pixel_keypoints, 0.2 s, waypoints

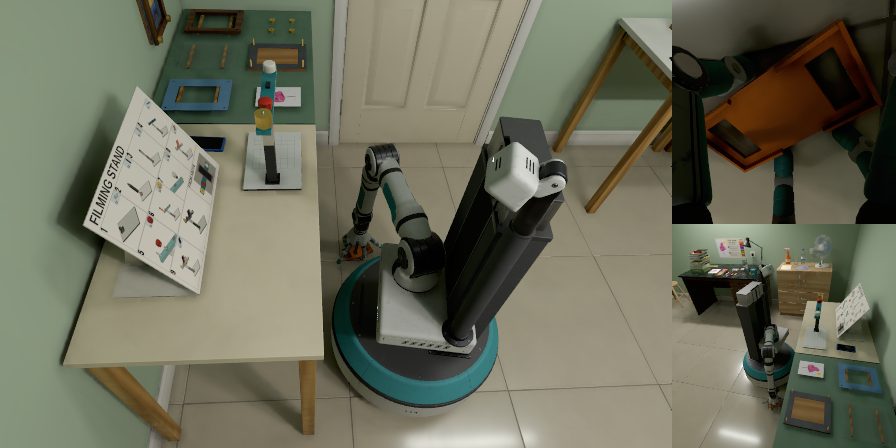R 97 118 1998, -5 62 79, -42 -73 54, 80, tips 0 -47 147, 111 -36 131, 30 40 147, -28 38 147, -109 -35 133. Base. Camera 1647, 5 -62 -78

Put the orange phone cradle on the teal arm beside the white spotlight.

R522514500524547503516528498t500506500i502499498m496496500r503496500l496499496 B500500500
